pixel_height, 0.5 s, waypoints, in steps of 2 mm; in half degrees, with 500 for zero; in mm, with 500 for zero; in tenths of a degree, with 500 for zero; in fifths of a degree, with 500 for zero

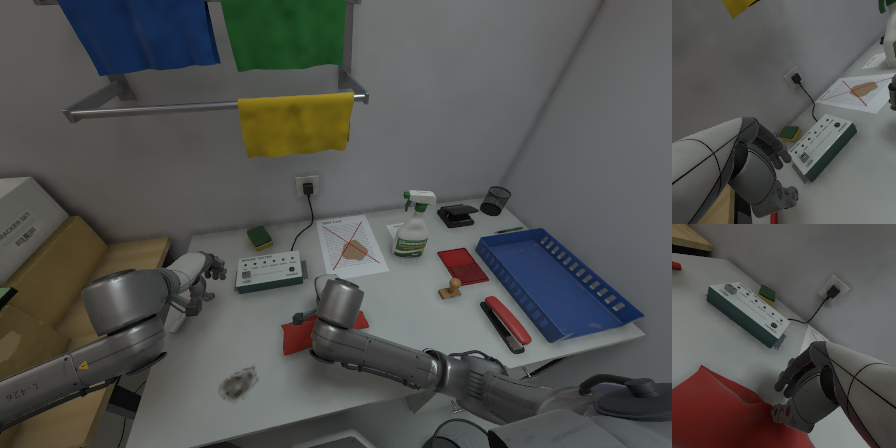R -28 631 341, 0 100 -1, -21 1 98, 18, tips 16 34 135, 25 68 135, 6 68 136, -11 68 131. L -291 513 331, 1 98 17, -6 17 -98, 33, tips 15 -26 134, 25 -76 135, 7 -76 135, -11 -76 131. Base. Head -11 43. Camera 1413, 0 68 73, 100 0 0

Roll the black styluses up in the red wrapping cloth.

R346286416501486500516t499492500i500508500m500508500r500508500 L214284450500500500501t500500500i500500500m500500500r500500500 B500500500
